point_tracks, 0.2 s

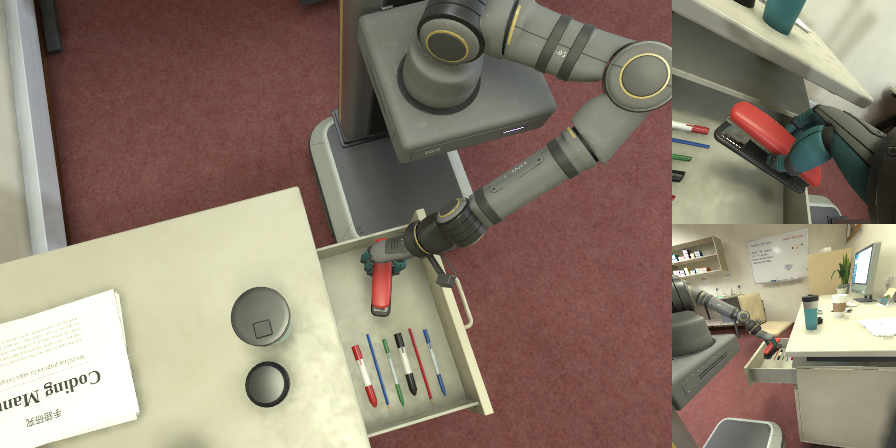R 88 91 977, -4 51 86, -99 -12 3, 18, tips 13 23 104, 17 55 105, 3 52 104. Camera 1125, 0 -28 -96
0: (388.8, 240.5, 0.874)
1: (390.8, 272.0, 0.977)
2: (371.0, 269.4, 0.978)
3: (0.013, 0.023, 0.104)
4: (0.017, 0.055, 0.105)
5: (0.003, 0.052, 0.104)

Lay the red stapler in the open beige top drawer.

0: (384.9, 249.1, 0.942)
1: (383.7, 277.3, 1.044)
2: (372.6, 275.8, 1.045)
3: (0.014, 0.034, 0.101)
4: (0.017, 0.046, 0.103)
5: (0.003, 0.050, 0.103)
